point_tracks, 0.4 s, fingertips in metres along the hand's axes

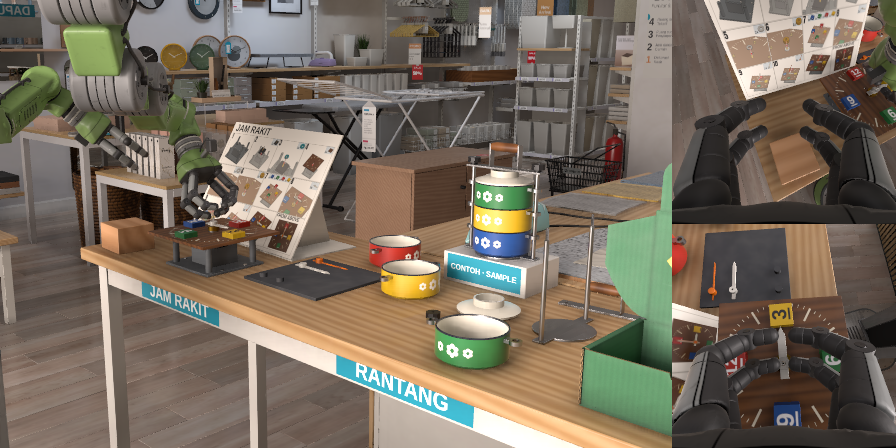R -248 -20 1695, 41 87 -27, -74 14 -66, 9, tips 18 -12 131, 18 12 131, -18 12 131, -18 -12 130. L -462 -154 1862, 72 57 39, 34 20 -92, 40, tips 18 28 146, 18 -28 146, -18 -28 146, -18 28 146. Base. Camera 462, 0 -98 -22
0: (196.1, 164.9, 1.727)
1: (222.7, 212.4, 1.704)
2: (211.2, 214.3, 1.685)
3 thumb: (0.018, -0.012, 0.131)
4 index: (0.018, 0.012, 0.131)
5 middle: (-0.018, 0.012, 0.131)
6 ring: (-0.018, -0.012, 0.130)
10: (91.6, 124.2, 1.815)
11: (136.6, 158.0, 1.835)
12: (133.7, 154.8, 1.890)
13 thumb: (0.018, 0.028, 0.146)
14 index: (0.018, -0.028, 0.146)
15 middle: (-0.018, -0.028, 0.146)
16 ring: (-0.018, 0.028, 0.146)
base: (0.000, 0.000, 0.000)

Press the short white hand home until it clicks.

0: (196.1, 164.9, 1.727)
1: (221.2, 212.7, 1.702)
2: (212.8, 214.1, 1.688)
3 thumb: (0.018, -0.009, 0.129)
4 index: (0.018, 0.006, 0.128)
5 middle: (-0.018, 0.005, 0.128)
6 ring: (-0.018, -0.006, 0.128)
10: (91.7, 124.2, 1.815)
11: (136.6, 158.1, 1.835)
12: (133.7, 154.8, 1.890)
13 thumb: (0.019, 0.028, 0.146)
